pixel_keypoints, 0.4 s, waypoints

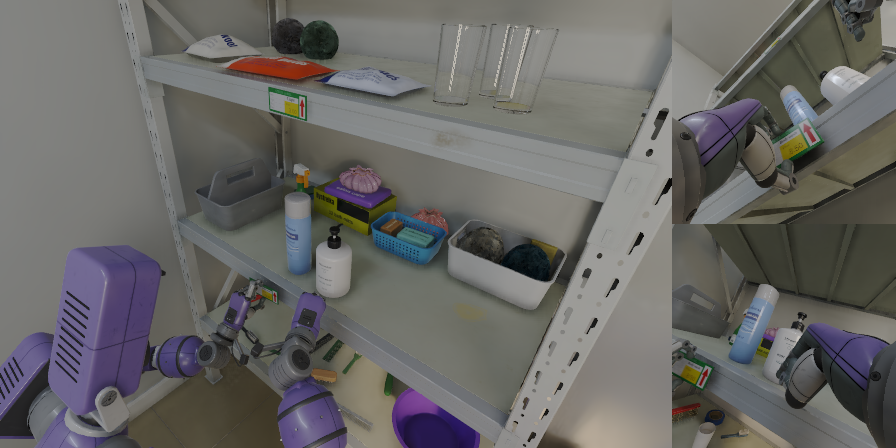R -70 208 939, 1 14 99, 30 -94 13, 0, tips 21 44 80, 17 47 124, 6 44 75, -10 40 66. L -214 198 1101, 56 -42 72, -3 85 52, 28, tips 16 -18 107, 16 -77 108, 6 -45 63, -10 -44 56. Camera 1661, 3 -86 -51

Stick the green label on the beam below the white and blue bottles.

R461654519467642519466631517t500500500i500501501m500500500r500500500 L419655454447622457447609463t500495498i501507498m500500500r500500500
